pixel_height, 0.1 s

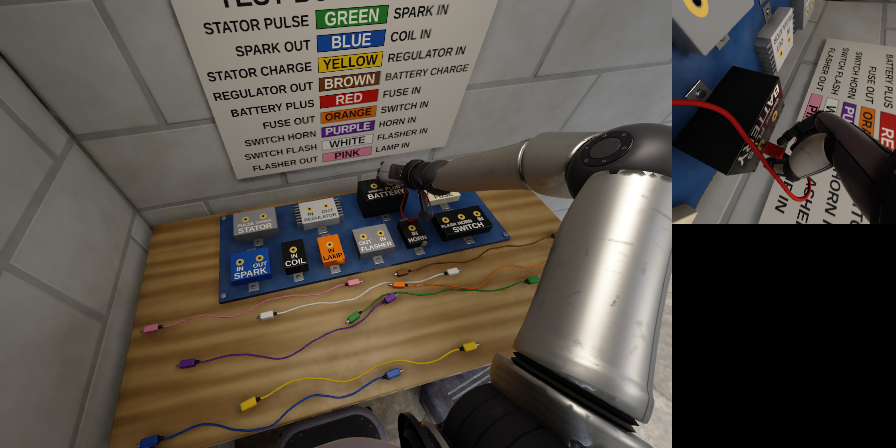R 145 499 555, 21 67 71, -96 0 28, 12, tips 13 22 105, 13 57 105, 5 36 62, -9 33 55. Base. Head -14 52. Camera 612, 0 78 62, 100 0 0

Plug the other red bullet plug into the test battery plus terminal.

R390176113500500500500t500500500i500500500m500500500r500500500 B500500500
